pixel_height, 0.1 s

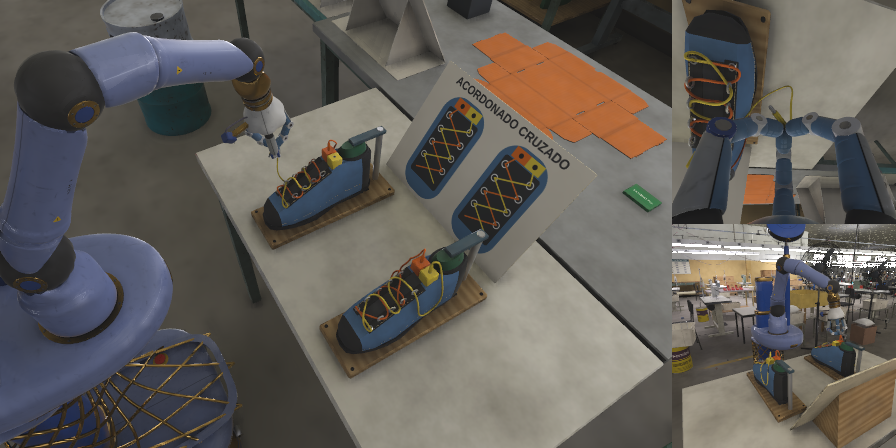R -136 704 762, 11 98 17, -21 -14 97, 1, tips 0 -10 133, 10 5 133, -4 2 133. Base. Camera 856, 0 79 61, 100 0 0

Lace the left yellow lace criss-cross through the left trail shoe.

R282142179506466486499t500502499i495497497m505497496 B500500500
